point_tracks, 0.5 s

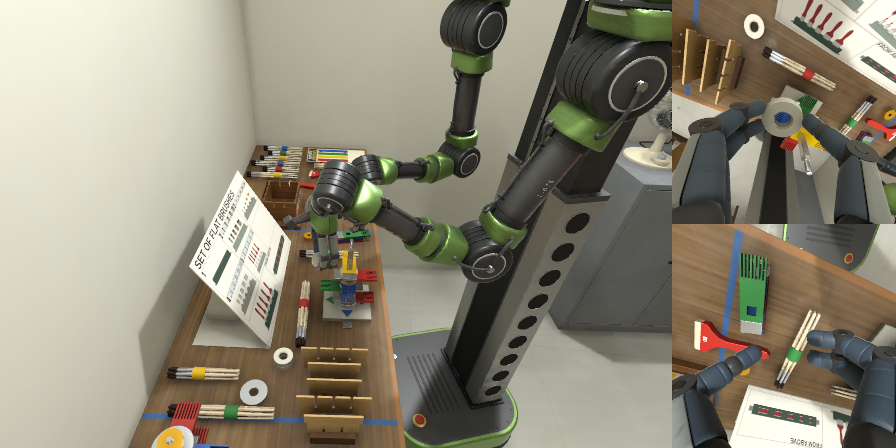R 45 4 1210, -4 82 58, 43 53 -73, 44, tips 0 -31 130, 12 30 131, -12 30 131. L -33 73 868, -5 81 59, -34 -57 75, 38, tips 0 28 145, 12 -27 147, -12 -27 146. Base. Camera 808, 4 -81 -59
0: (351.6, 191.4, 1.141)
1: (344.7, 218.8, 1.233)
2: (353.9, 229.7, 1.186)
3: (0.000, -0.031, 0.130)
4: (0.012, 0.030, 0.131)
5: (-0.012, 0.030, 0.131)
10: (321.9, 211.6, 0.798)
11: (316.5, 247.3, 0.890)
12: (324.4, 263.4, 0.847)
13: (0.000, 0.028, 0.145)
14: (0.012, -0.027, 0.147)
15: (-0.012, -0.027, 0.146)
base: (0.000, 0.000, 0.000)

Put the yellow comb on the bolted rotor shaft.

0: (351.4, 189.0, 1.198)
1: (347.1, 214.7, 1.293)
2: (351.2, 225.8, 1.242)
5: (-0.012, 0.031, 0.131)
10: (354.5, 186.9, 0.855)
11: (346.5, 224.9, 0.940)
12: (355.7, 234.6, 0.910)
13: (0.000, 0.017, 0.142)
14: (0.012, -0.018, 0.145)
15: (-0.012, -0.018, 0.144)
